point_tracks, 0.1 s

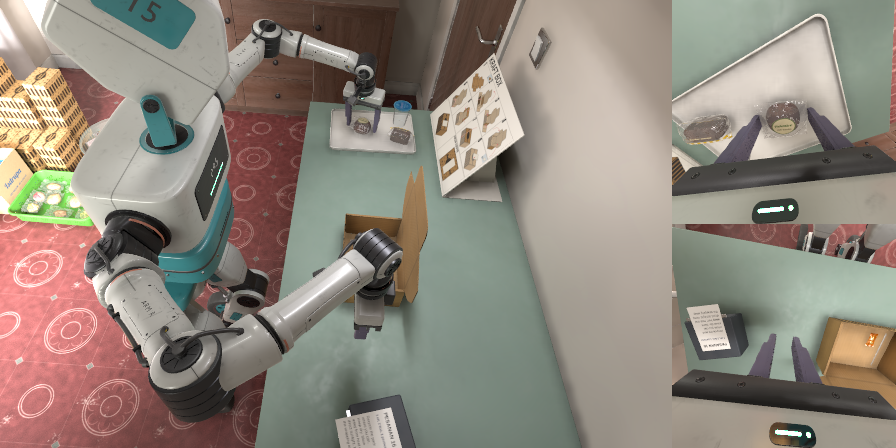R 50 205 816, -5 62 78, 5 -78 62, 30. L 93 -354 1429, 1 45 89, -94 -30 16, 86. Base. Camera 927, 5 -62 -78
0: (366.2, 295.6, 0.722)
1: (359.5, 335.5, 0.801)
2: (359.7, 312.6, 0.831)
10: (362.7, 99.1, 1.322)
11: (347.0, 119.8, 1.438)
12: (375.3, 127.5, 1.420)
base: (0.000, 0.000, 0.000)

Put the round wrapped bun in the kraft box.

0: (366.1, 295.7, 0.722)
1: (359.4, 335.5, 0.801)
2: (359.6, 312.7, 0.831)
10: (362.7, 99.1, 1.322)
11: (347.2, 119.9, 1.438)
12: (375.1, 127.5, 1.420)
